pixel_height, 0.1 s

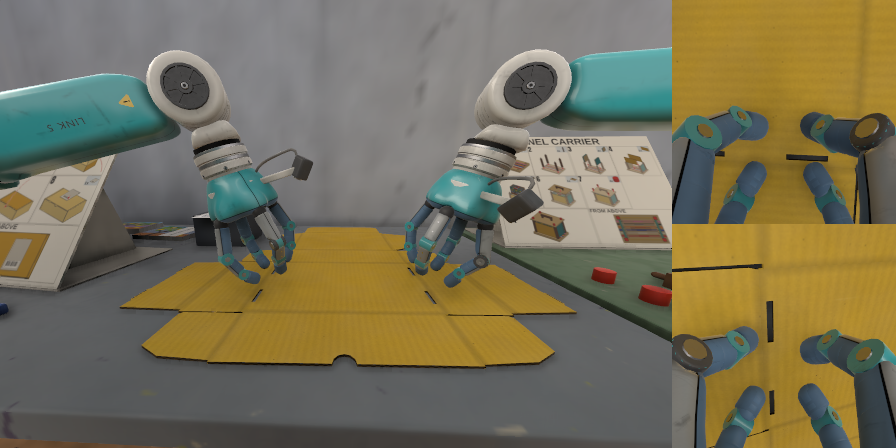R 130 118 290, -31 94 9, -65 -29 71, 39, tips 0 -30 125, 22 0 123, 0 22 123, -27 0 125. L -90 117 293, 32 94 9, 67 -15 -73, 35, tips 0 23 123, 22 0 123, 0 -26 124, -28 0 125. Base. Head 0 12. Camera 161, 0 21 98, 100 0 0

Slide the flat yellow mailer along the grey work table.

R440253046510502488494t500507498i500500500m500500500r503500499 L256251046510497511497t500500500i500500500m500502499r504500499 B500500500
